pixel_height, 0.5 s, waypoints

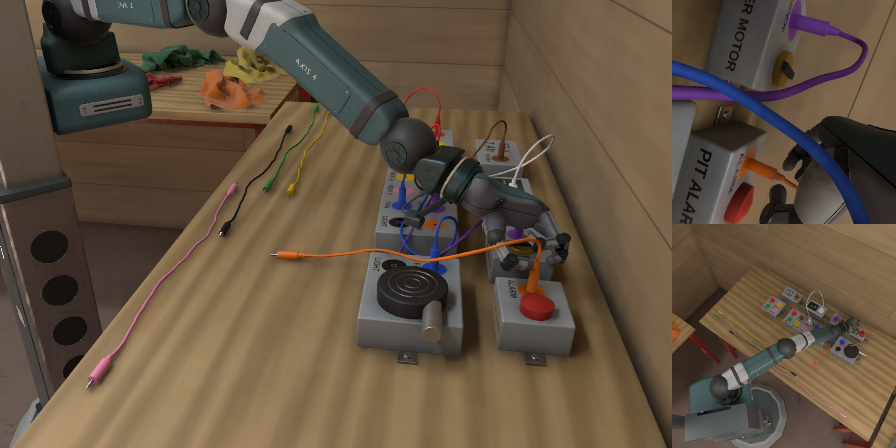R 257 398 645, 25 47 -85, 96 0 29, 10, tips 18 29 106, 18 65 108, 6 43 74. Base. Camera 481, 0 46 89, 100 0 0

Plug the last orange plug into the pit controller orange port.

R529236112500497500499t500500500i500500500m500500500 B500500500
